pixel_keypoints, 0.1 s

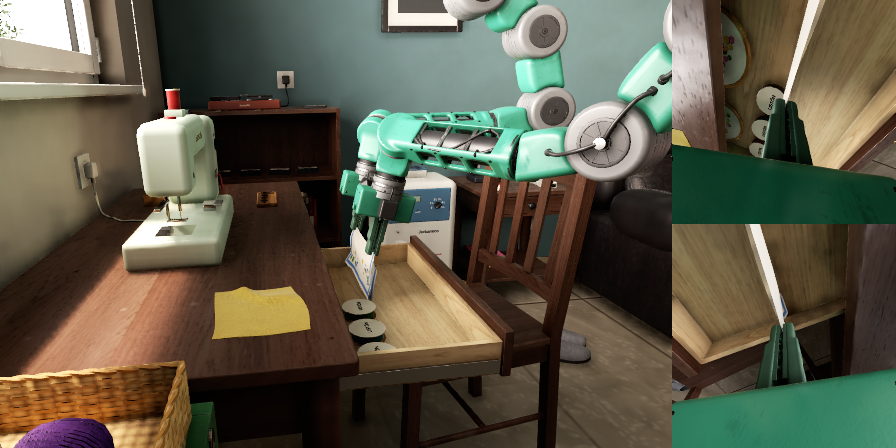R 45 19 1117, -21 95 24, -97 -17 -19, 2. L 70 67 949, -21 95 24, 97 17 20, 2. Base. Camera 436, -2 -96 -28

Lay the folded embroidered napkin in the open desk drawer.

R536447506529519506523518507 L556474509546559508539557510 B500500500
